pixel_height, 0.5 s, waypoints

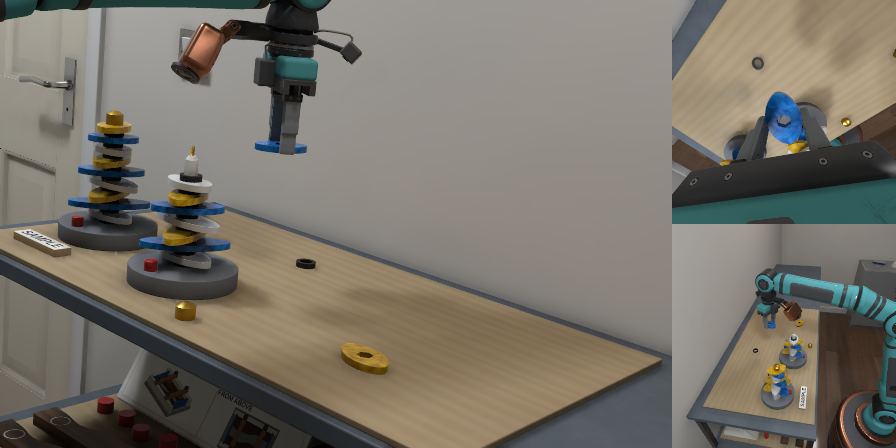R -53 211 1342, 0 100 1, 34 1 -94, 45. Base. Camera 417, 3 23 97, 99 -11 0

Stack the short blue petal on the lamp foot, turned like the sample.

R212100260499502500489
